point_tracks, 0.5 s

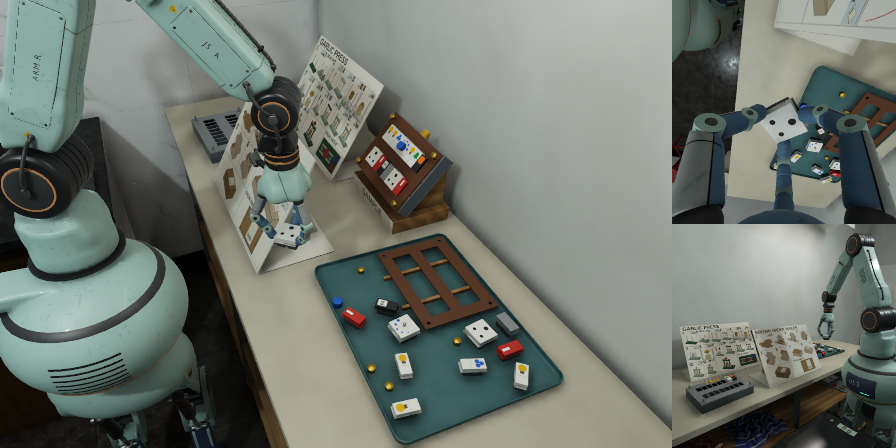R -89 11 918, 1 77 63, 98 -13 14, 44, tips 0 -31 146, 23 14 145, -28 16 146. Base. Camera 792, 0 -77 -64
0: (282.8, 175.6, 0.842)
1: (271.1, 231.0, 0.914)
2: (304.6, 226.6, 0.922)
3: (0.000, -0.031, 0.146)
4: (0.023, 0.014, 0.145)
5: (-0.028, 0.016, 0.146)
base: (0.000, 0.000, 0.000)

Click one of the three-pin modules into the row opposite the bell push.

0: (242.2, 131.0, 0.921)
1: (237.6, 182.9, 0.998)
2: (261.4, 183.2, 0.997)
3: (0.000, -0.017, 0.141)
4: (0.014, 0.009, 0.142)
5: (-0.013, 0.000, 0.138)
